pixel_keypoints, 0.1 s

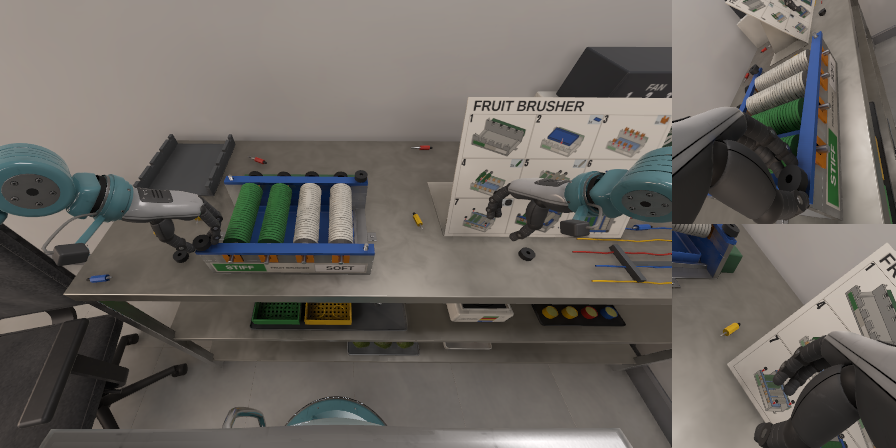R 339 -1 516, 0 62 79, -29 -75 59, 42, tips 15 18 124, 24 76 125, 6 75 125. L -247 31 473, 3 62 78, -82 47 -34, 24, tips 15 -26 124, 23 -66 126, 6 -64 125. Base. Head 0 52. Camera 1358, 0 -62 -78

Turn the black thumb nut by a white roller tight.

R704430500677514504658482497t500500500i500500500m500501500 L330456503352535500378514504t500502500i500498500m500497500 B500500500
